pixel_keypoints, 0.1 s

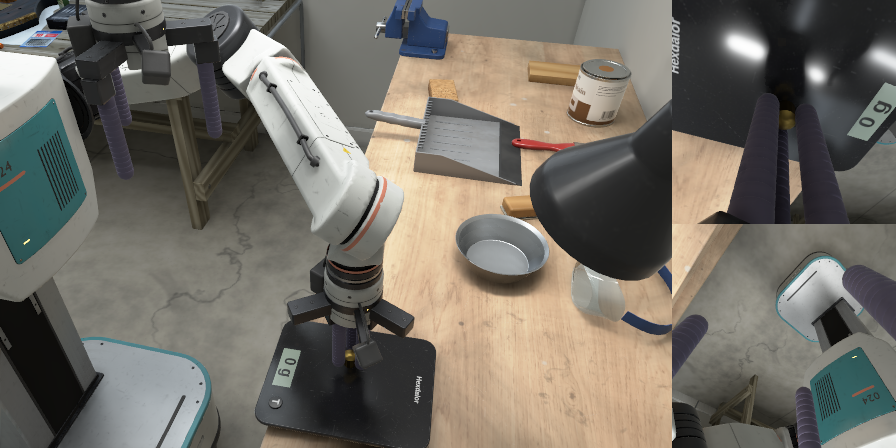R -204 -99 624, -1 77 64, -23 62 -75, 116. L 20 172 729, -1 77 64, -93 23 -29, 17. Camera 644, 1 -77 -64

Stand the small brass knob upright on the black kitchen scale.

R295212500346327500289418500 L516606509504703509525693507
